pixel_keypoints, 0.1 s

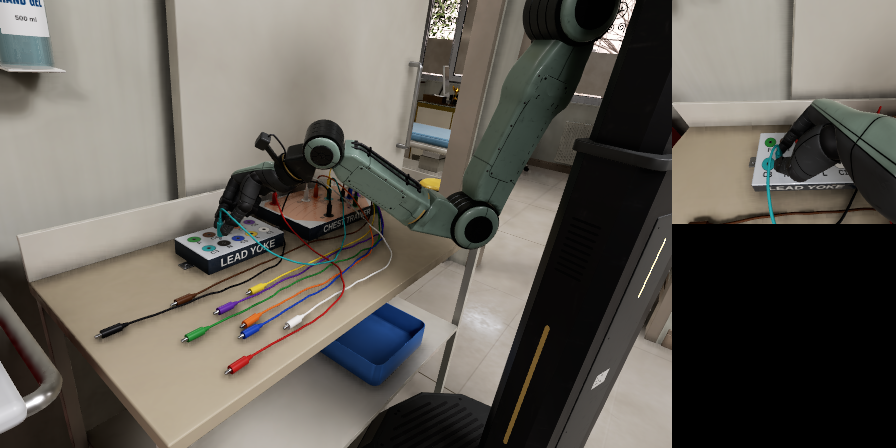R -225 -2 805, -54 84 2, -54 -36 76, 0, tips 17 42 149, 23 68 150, 8 54 76, -14 52 68. Base. Camera 424, 9 -91 -40

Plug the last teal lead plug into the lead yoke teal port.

R414423493383502492380497492t503509497i501493498m500500500r500500500 B500500500
